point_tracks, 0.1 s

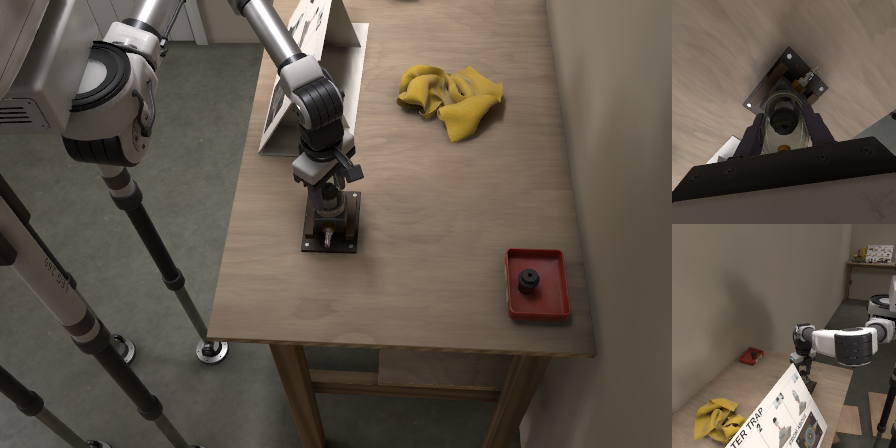R -13 -56 1242, 7 57 82, -63 66 -41, 51. Base. Camera 1880, -7 -57 -82
0: (322.1, 147.9, 1.144)
1: (340.0, 179.6, 1.256)
2: (315.0, 204.6, 1.227)
base: (0.000, 0.000, 0.000)

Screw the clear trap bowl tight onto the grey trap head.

0: (322.8, 148.0, 1.144)
1: (342.4, 177.3, 1.259)
2: (312.1, 207.4, 1.224)
